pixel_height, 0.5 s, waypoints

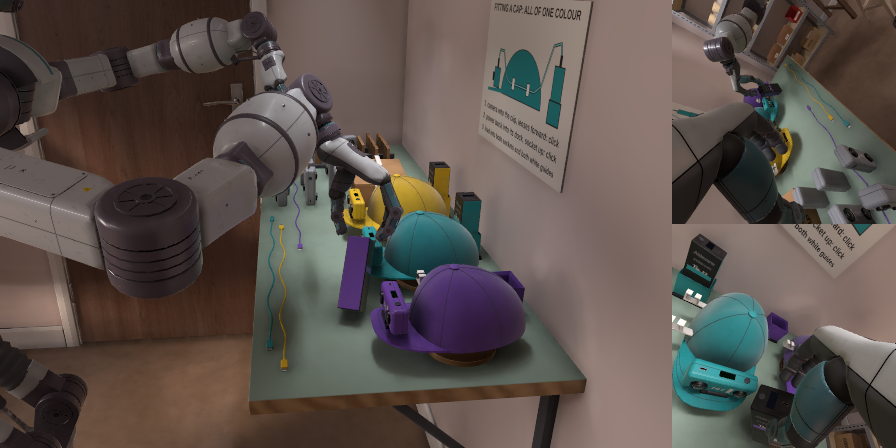R 48 420 980, -5 98 -18, 96 -1 -27, 56, tips 21 21 153, 30 96 154, 6 99 154. L -124 328 1544, 43 90 4, -10 1 100, 73, tips 21 -11 153, 30 -104 155, 6 -105 155. Base. Camera 573, 0 39 92, 100 0 0

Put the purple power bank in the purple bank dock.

R359242124500500500502t500498500i500501500m500499500 L289114245500500500499t500500500i500500500m500500500 B500500500
